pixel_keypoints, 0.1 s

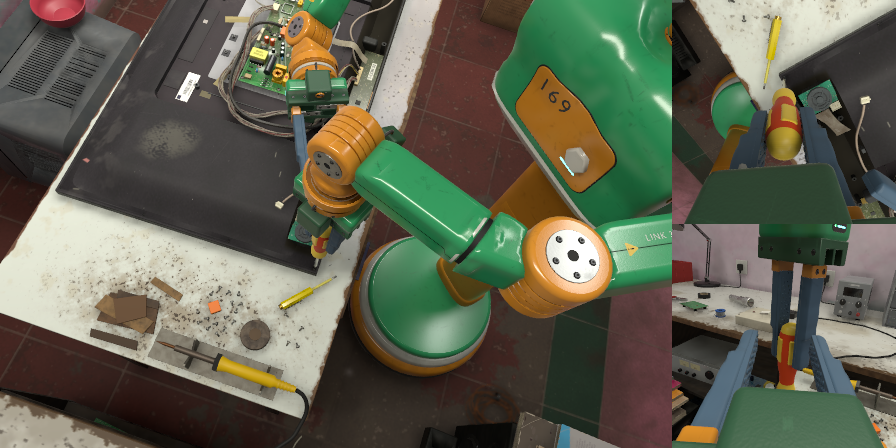R -12 -63 649, 12 92 -38, -99 8 -13, 42. L -17 16 658, -11 37 92, -75 -64 16, 25. Camera 771, 11 -39 -92

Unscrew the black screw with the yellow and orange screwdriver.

R480310500 L496458500483506499488527501
